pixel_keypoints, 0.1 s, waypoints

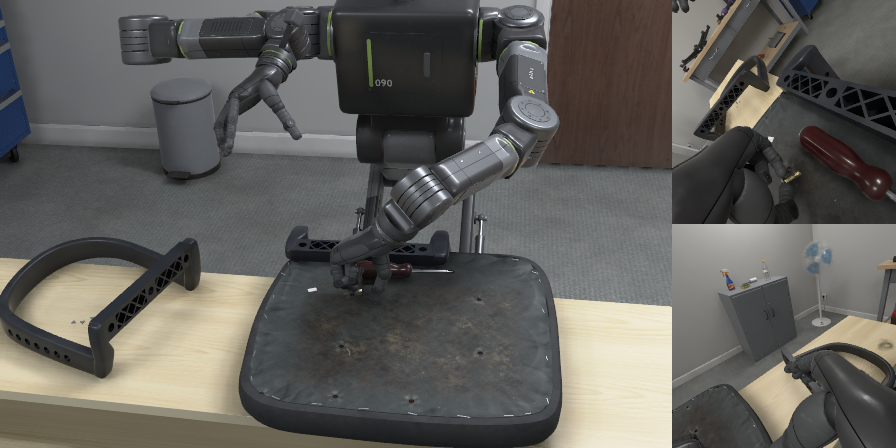R -123 -142 1392, 28 92 -28, -92 19 -33, 96, tips 15 -12 123, 21 106 124, 4 106 125, -13 107 122, -28 104 102. L 36 116 1356, -1 92 39, 90 18 -40, 1, tips 18 -34 106, 19 -56 108, 6 -43 68, -10 -41 61, -21 -40 55. Camera 1572, -4 -86 -50

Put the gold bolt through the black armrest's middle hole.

R407278500458364500392380500 L524502498527605499517602497t500499498i500502499m500500501r500501500l500500500
